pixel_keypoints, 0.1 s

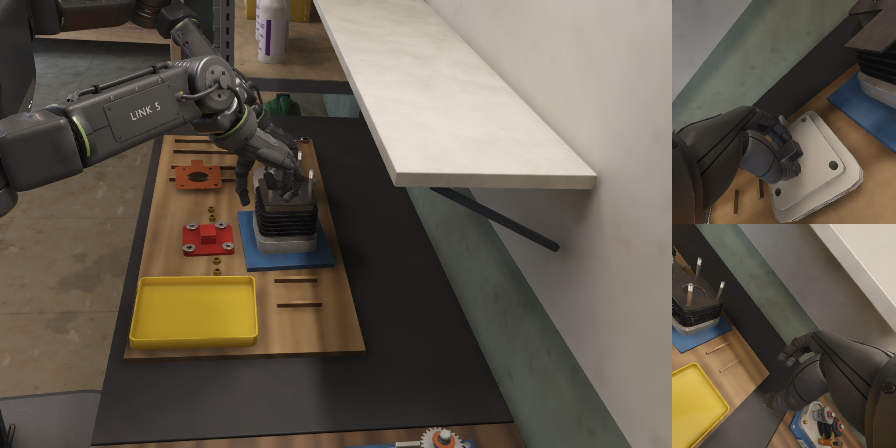R -100 -40 911, -10 84 54, 91 -15 40, 47, tips 13 10 104, 20 68 106, 6 69 105, -8 34 55, -18 33 50. L -124 -116 1431, -7 84 54, -97 6 -22, 28, tips 12 -18 104, 20 -60 105, 6 -59 105, -8 -35 48, -18 -34 44. Base. Camera 751, 10 -84 -54

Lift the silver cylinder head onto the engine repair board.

R433341500405461499452451501t500499500i500501500r500500500l500500499 L445348500430422499458421501t501511500i500494500m499494500r500501506l500501504 B500500500
